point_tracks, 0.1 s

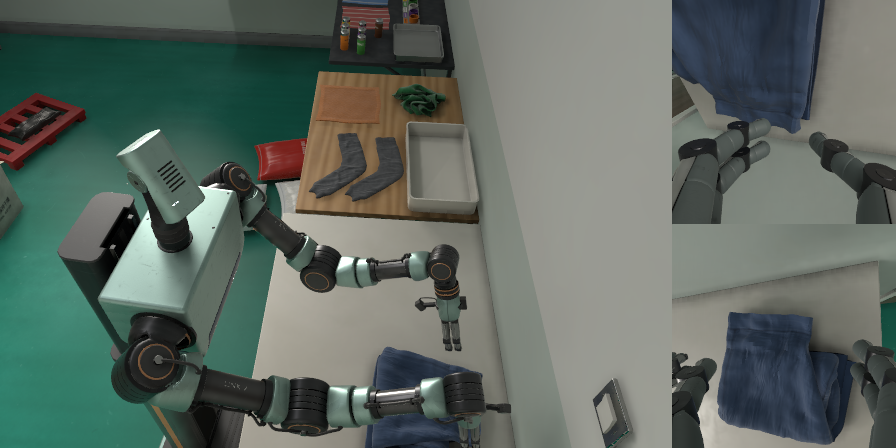R 298 419 1137, 27 45 85, -9 89 -44, 125, tips 0 -72 146, 12 70 146, -12 70 147. L 304 298 1311, 21 88 43, 24 -48 85, 35, tips 0 32 146, 12 -20 147, -12 -20 147. Base. Camera 1336, 1 -67 -74
0: (466.5, 403.1, 1.035)
1: (468.3, 377.9, 1.169)
2: (469.8, 446.7, 1.105)
3: (0.000, -0.072, 0.146)
4: (0.012, 0.070, 0.146)
5: (-0.012, 0.070, 0.147)
10: (447.9, 301.3, 1.259)
11: (453.8, 332.1, 1.334)
12: (452.8, 346.5, 1.287)
13: (0.000, 0.032, 0.146)
14: (0.012, -0.020, 0.147)
15: (-0.012, -0.020, 0.147)
base: (0.000, 0.000, 0.000)

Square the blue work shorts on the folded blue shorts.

0: (466.5, 403.1, 1.035)
1: (468.3, 377.7, 1.169)
2: (469.8, 446.7, 1.105)
4: (0.012, 0.070, 0.147)
10: (450.2, 307.7, 1.257)
11: (457.4, 339.0, 1.328)
12: (456.7, 350.1, 1.294)
13: (0.000, 0.020, 0.146)
14: (0.012, -0.015, 0.147)
15: (-0.012, -0.015, 0.147)
